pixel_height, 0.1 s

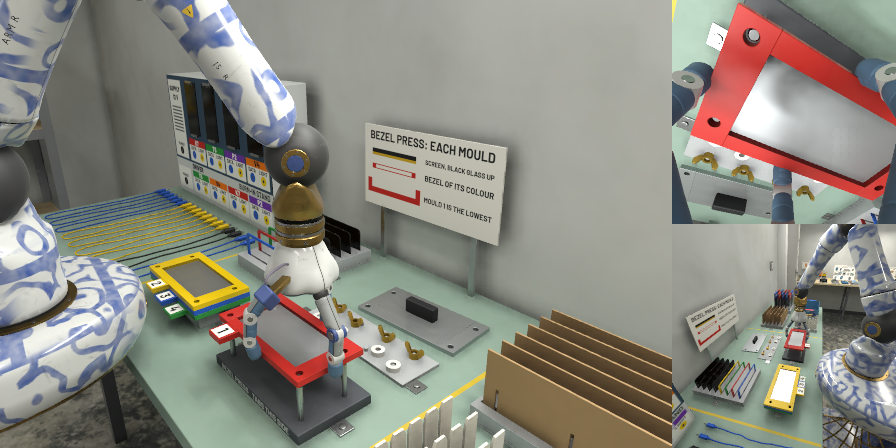R -49 384 575, -1 100 1, -62 -1 78, 112, tips 0 -63 148, 57 31 147, -57 31 147. Base. Camera 473, -1 35 94, 100 2 0

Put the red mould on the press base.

R304345085501500500485t500512500i472490499m528490499 B500500500
